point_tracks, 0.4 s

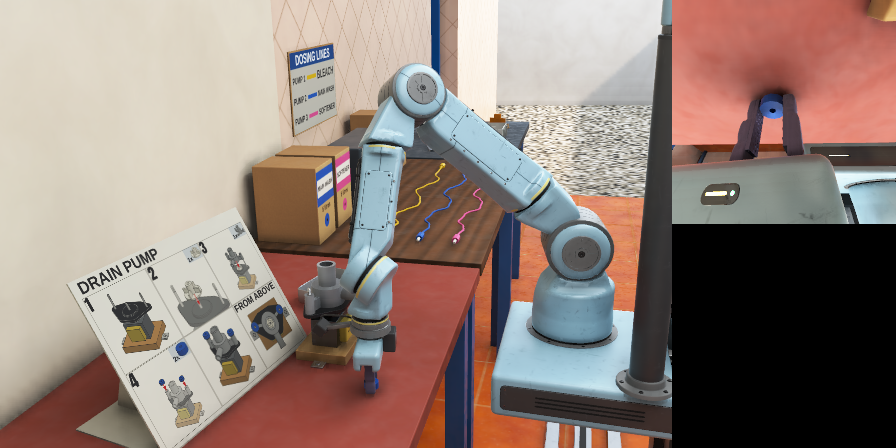R 63 269 1215, 4 95 30, 15 -30 94, 23. Base. Camera 643, -5 -95 -30
0: (369.1, 314.0, 1.179)
1: (369.8, 383.2, 1.195)
2: (372.3, 370.7, 1.235)
base: (0.000, 0.000, 0.000)

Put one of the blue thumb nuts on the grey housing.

0: (356.9, 276.5, 1.168)
1: (358.4, 343.6, 1.195)
2: (360.2, 338.2, 1.214)
